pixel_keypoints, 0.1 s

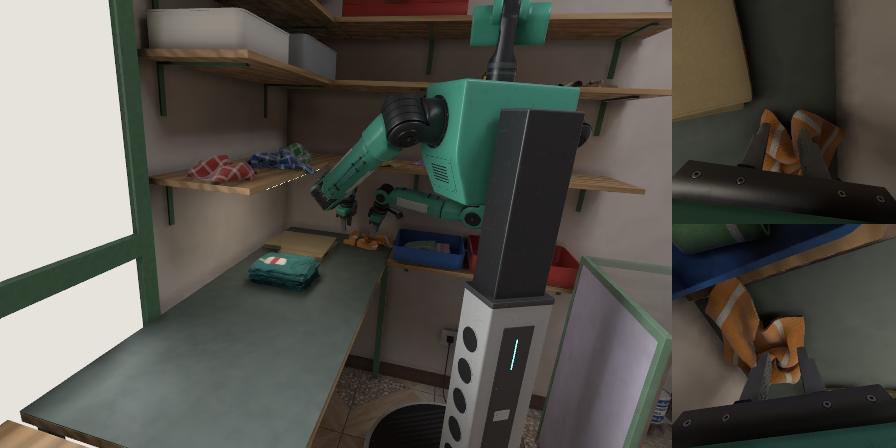R 174 35 1680, -14 77 63, -41 53 -74, 32. L 50 7 1758, 1 80 60, 56 -50 66, 34. Base. Camera 1387, 5 -96 -28

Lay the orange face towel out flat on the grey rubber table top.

R543483509538511504535520503 L512472511513502506507509504 B500500500
